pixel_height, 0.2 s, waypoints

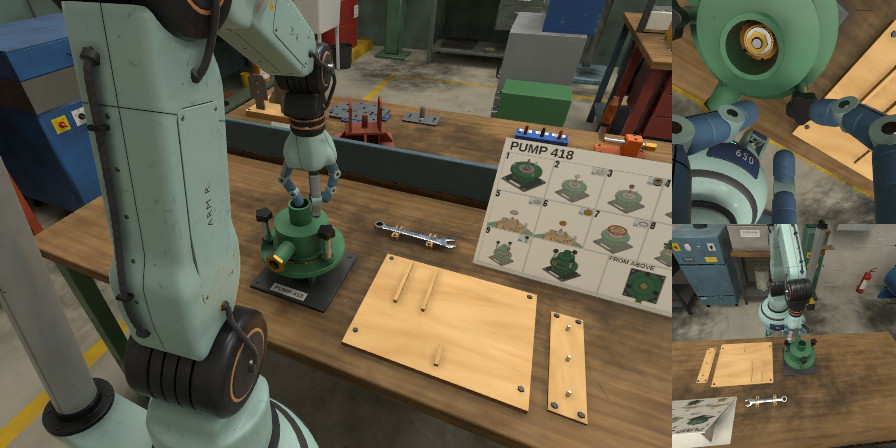R -53 430 627, 0 100 1, 95 0 -32, 42, tips 0 -29 146, 26 15 147, -25 15 147. Base. Camera 653, -1 61 79, 100 2 0

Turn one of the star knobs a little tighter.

R302198223500451500501t500500500i500500500m500500500 B500500500
